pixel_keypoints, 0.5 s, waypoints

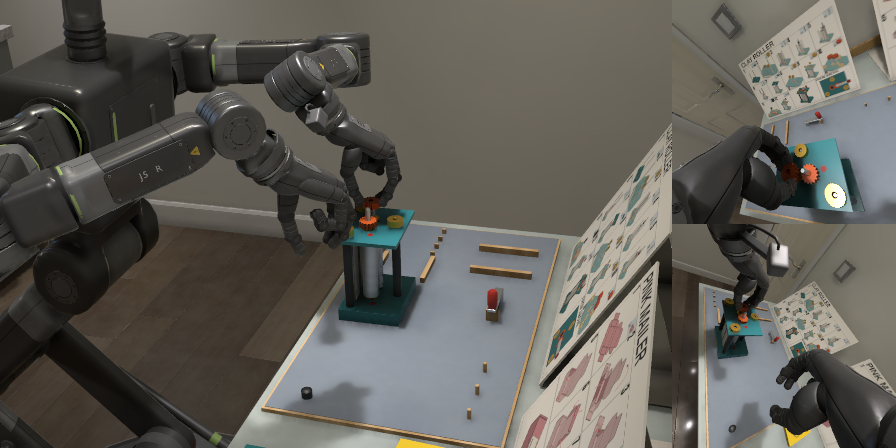R -27 23 1246, 6 89 46, 89 -25 38, 29, tips 15 25 125, 24 69 126, 7 69 125, -9 40 66, -21 39 60. L 56 -41 1470, 6 89 45, -99 11 -9, 18, tips 14 -28 124, 23 -62 125, 6 -59 125, -10 -43 56, -22 -42 50. Base. Camera 821, -6 -89 -45

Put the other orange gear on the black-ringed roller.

R469404493461536492490521493t500500500i500500500m500500500r500500499l501500499 L531352500528460500541458499t500490497i499505499m500506497r500500500l501501501 B500500500
